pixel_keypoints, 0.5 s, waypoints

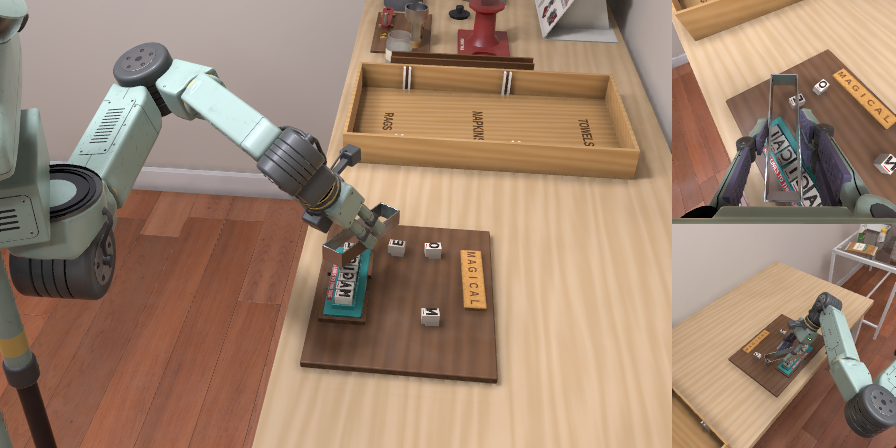R 37 5 1318, 40 35 85, 78 36 -51, 38. Base. Camera 852, 0 -82 -57

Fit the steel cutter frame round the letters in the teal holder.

R505503461496533465528538483 B500500500
